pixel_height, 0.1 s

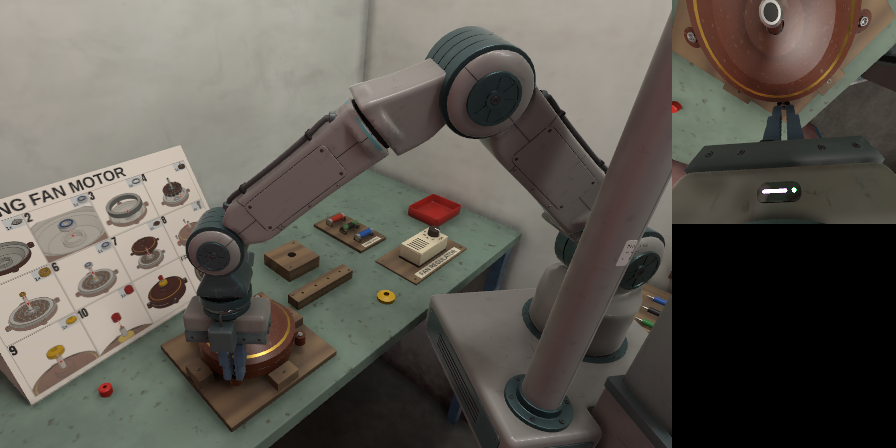R -127 523 446, 2 100 -5, 100 -2 -2, 7. Camera 590, 3 51 86, 100 -5 0

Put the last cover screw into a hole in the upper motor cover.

R231368067501547497493
